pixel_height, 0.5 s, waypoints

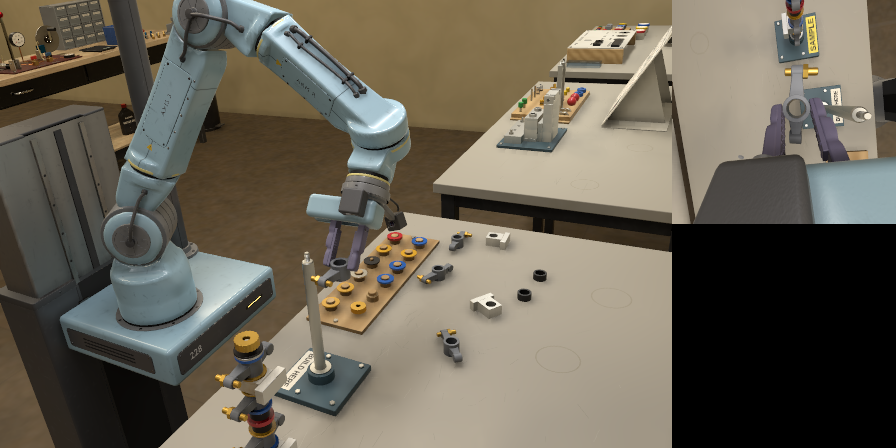R -17 419 756, -29 77 -57, -89 0 45, 26. Base. Camera 666, -4 43 90, 100 9 0

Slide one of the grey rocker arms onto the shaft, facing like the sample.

R314231274500486501491
